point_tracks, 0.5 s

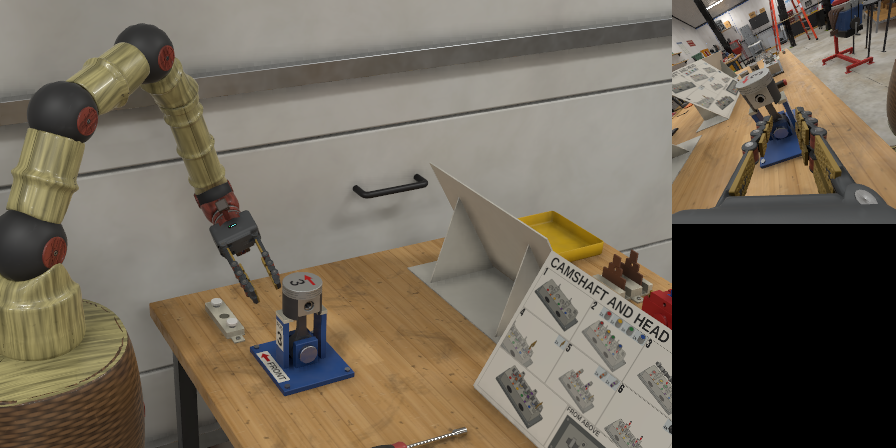R -146 120 1932, 43 67 -61, -89 42 -17, 37. Base. Camera 1092, 2 -90 -44
0: (239.6, 242.4, 2.005)
1: (274.9, 277.2, 1.937)
2: (248.9, 289.7, 1.928)
base: (0.000, 0.000, 0.000)

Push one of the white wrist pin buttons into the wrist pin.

0: (230.2, 226.5, 2.004)
1: (261.2, 274.5, 1.968)
2: (234.2, 283.6, 1.962)
